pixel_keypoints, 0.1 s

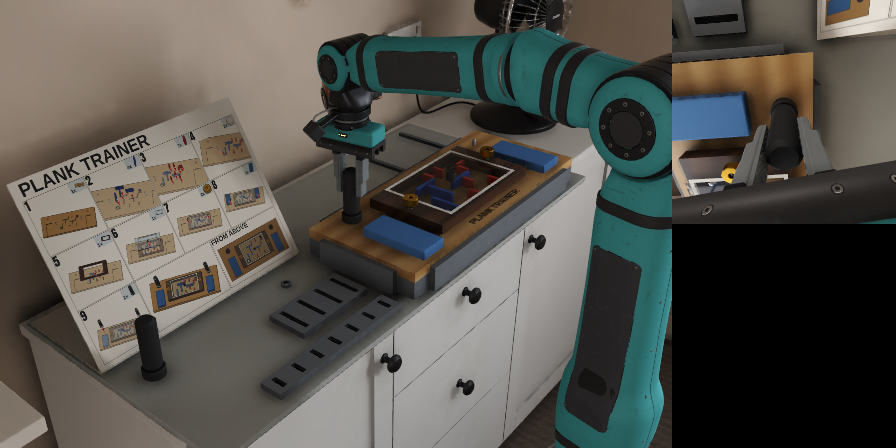R 27 -66 1422, 2 86 50, -85 -25 47, 29. Camera 792, -3 -86 -50

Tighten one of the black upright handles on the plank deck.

R513348500530449497498437503
